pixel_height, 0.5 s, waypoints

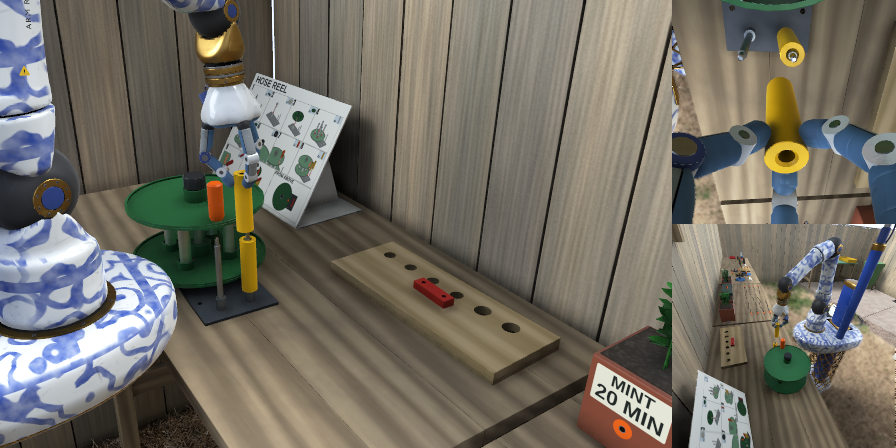R -144 357 937, 12 99 -6, 99 -12 7, 21, tips 0 -18 146, 17 10 146, -15 9 146. Base. Camera 613, 1 42 91, 100 -2 0

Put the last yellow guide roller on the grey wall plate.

R212176255500512501485t500510496i487494494m512492494 B500500500
